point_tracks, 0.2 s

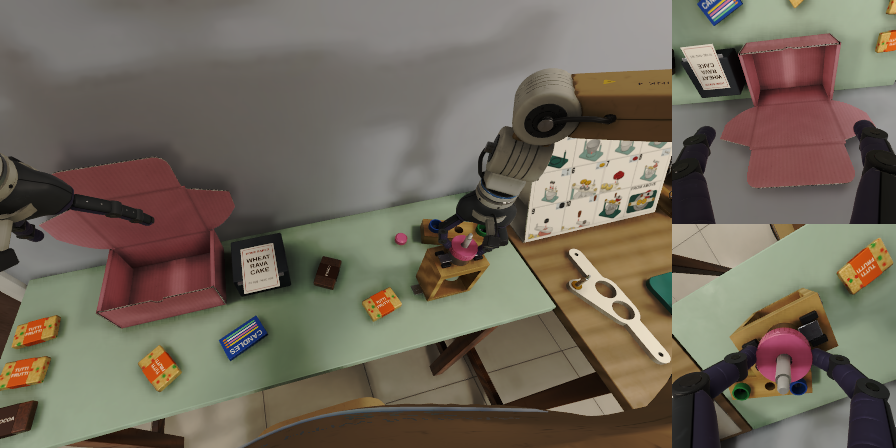R 257 44 629, 0 60 80, -97 -20 16, 45, tips 0 -31 146, 0 31 146. L -350 4 447, -6 30 95, -98 15 -11, 126, tips 0 75 146, 0 -74 147. Base. Camera 691, 0 -61 -80
0: (486.2, 206.3, 0.533)
1: (480.4, 248.6, 0.624)
2: (446.9, 241.8, 0.634)
3: (0.000, -0.031, 0.146)
4: (0.000, 0.031, 0.146)
10: (11.7, 192.3, 0.333)
11: (32.8, 233.6, 0.439)
12: (142.8, 218.2, 0.456)
13: (0.000, 0.075, 0.146)
14: (0.000, -0.074, 0.147)
base: (0.000, 0.000, 0.000)

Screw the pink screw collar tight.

0: (486.2, 205.9, 0.534)
1: (476.6, 247.5, 0.625)
2: (450.6, 241.9, 0.634)
3: (0.000, -0.016, 0.142)
4: (0.000, 0.009, 0.140)
10: (13.0, 192.1, 0.334)
11: (33.5, 233.4, 0.440)
12: (143.3, 218.1, 0.457)
